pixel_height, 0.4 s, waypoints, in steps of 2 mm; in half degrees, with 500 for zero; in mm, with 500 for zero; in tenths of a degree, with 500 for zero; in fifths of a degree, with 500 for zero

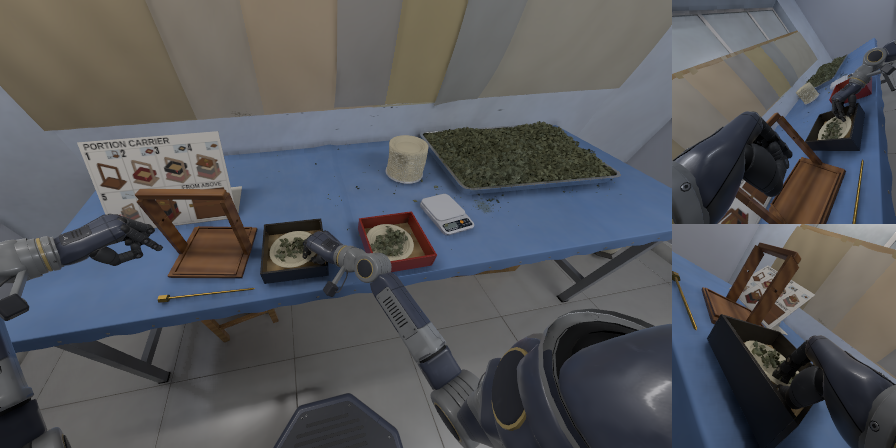R -83 589 421, -43 85 31, -64 -53 56, 3, tips 15 31 125, 24 49 125, 6 49 125, -10 41 60, -22 41 54. L -390 409 312, 36 85 39, -58 53 -62, 0, tips 21 -44 80, 17 -48 125, 6 -43 74, -10 -40 66, -22 -39 60. Base. Head -12 47. Camera 1383, 0 73 68, 100 0 0

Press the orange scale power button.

R308255393492500490497t501507498i499498499m500498499r500500499l500500499 L154246487t500500500i500501500m500500500r500500500l500500500 B500500500
